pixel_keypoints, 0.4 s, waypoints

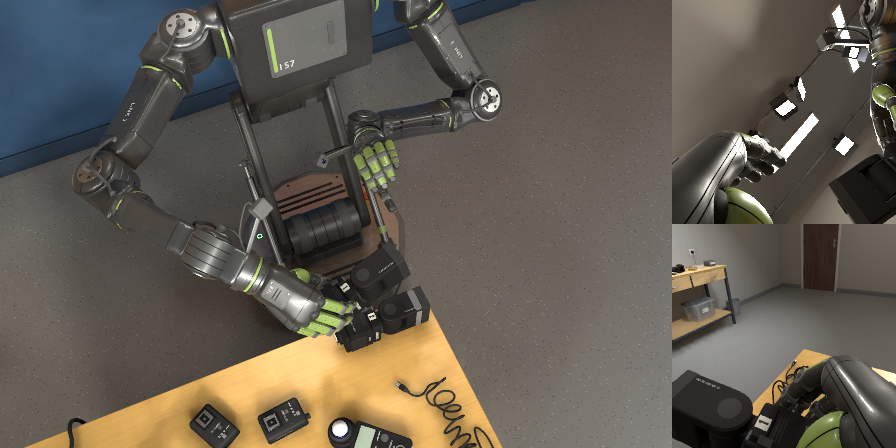R 4 116 1100, 64 12 76, 56 60 -57, 41, tips 15 17 125, 20 72 125, 5 73 126, -13 72 121, -28 69 109. L 83 -50 1189, 37 84 -41, 30 31 90, 90, tips 15 6 124, 21 -99 126, 4 -100 125, -13 -100 122, -28 -99 105. Camera 1178, -6 -52 -85

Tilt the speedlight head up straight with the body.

R450662484489663485502698493t503531492i500483495m500493498r500498500l500499500 L520375500554471498539440502t500500500i500500500m500500500r500500500l500500500
